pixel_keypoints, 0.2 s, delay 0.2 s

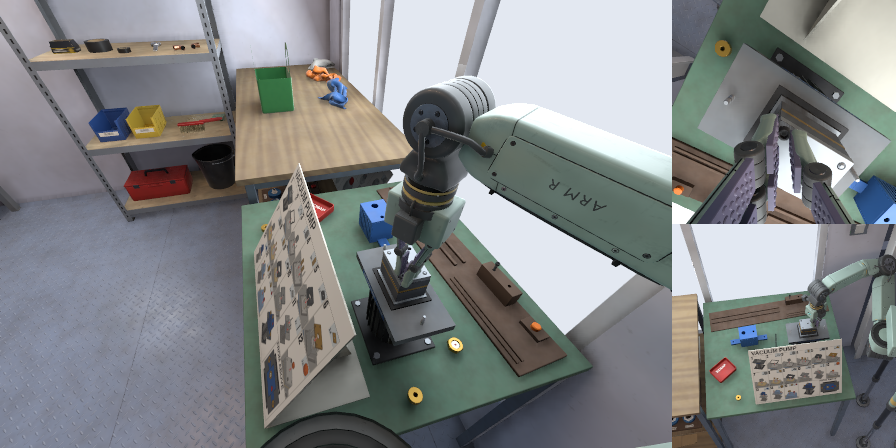R 115 73 449, 0 74 67, -74 -45 50, 8. Base. Head 0 42. Camera 586, 0 -74 -67

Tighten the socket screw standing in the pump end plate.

R588485491572577491571563494 B500500500
